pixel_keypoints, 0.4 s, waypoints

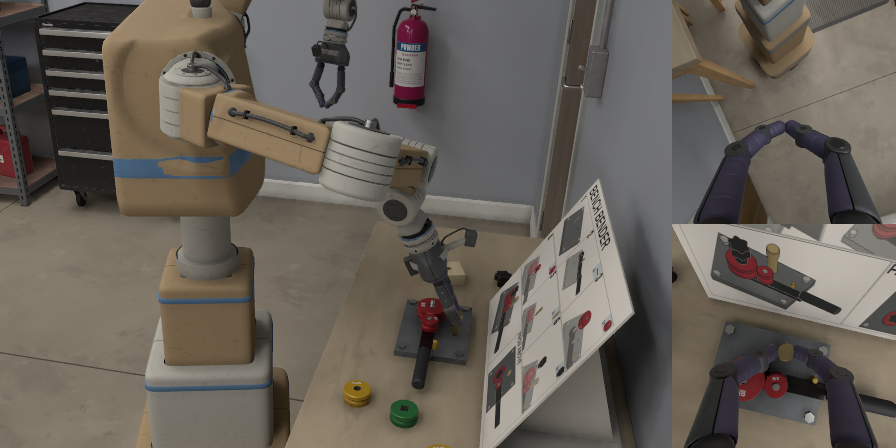R 205 153 1262, 43 82 38, -3 44 -90, 13, tips 0 -13 144, 0 16 146. L -26 -307 1864, -15 96 23, -86 -24 46, 0, tips 0 8 145, 0 -5 146. Base. Camera 1599, 1 -90 -43

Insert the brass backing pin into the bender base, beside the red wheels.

R592551503618629499619638507t500528484i500456470 L496245500486317500492319500t500498499i500503499 B500500500
